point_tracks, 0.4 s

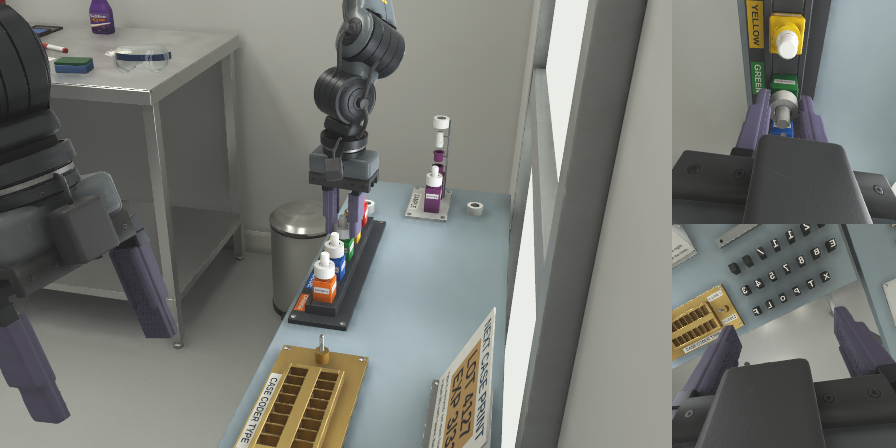R -162 95 498, 29 91 28, -49 39 -78, 94. L 12 2 1101, 0 89 46, 93 17 -32, 28. Base. Camera 586, 1 -89 -46
0: (34.4, 200.2, 0.464)
1: (159.9, 317.7, 0.542)
2: (38.3, 406.6, 0.453)
10: (343.2, 152.4, 1.045)
11: (357.0, 227.2, 1.093)
12: (328.1, 222.0, 1.108)
base: (0.000, 0.000, 0.000)

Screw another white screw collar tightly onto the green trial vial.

0: (34.0, 200.3, 0.464)
1: (159.5, 317.7, 0.542)
2: (37.9, 406.6, 0.453)
10: (342.5, 152.4, 1.045)
11: (360.5, 228.5, 1.089)
12: (323.6, 220.9, 1.111)
